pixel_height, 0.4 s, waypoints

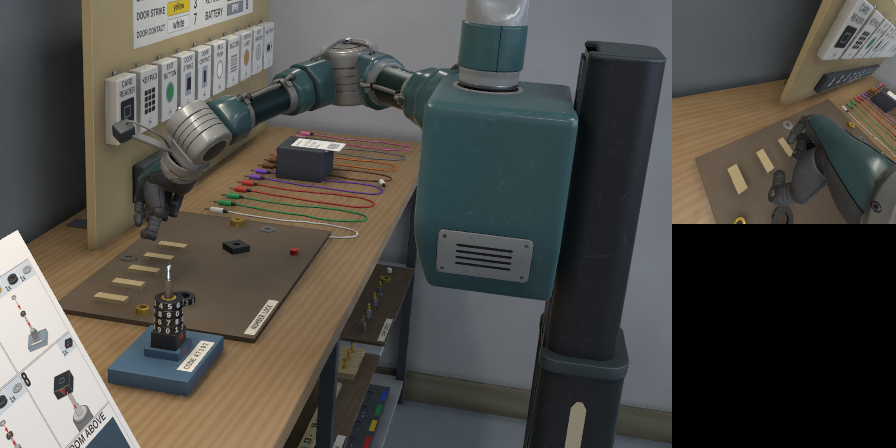R -273 505 1374, -24 96 -11, -36 2 93, 28, tips 16 17 107, 16 76 107, 7 44 74, -10 40 66, -21 39 59. Base. Camera 605, 2 32 95, 100 -6 0

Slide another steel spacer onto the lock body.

R128253019500558500499t500500500i500500500m500500500l500500499 B500500500
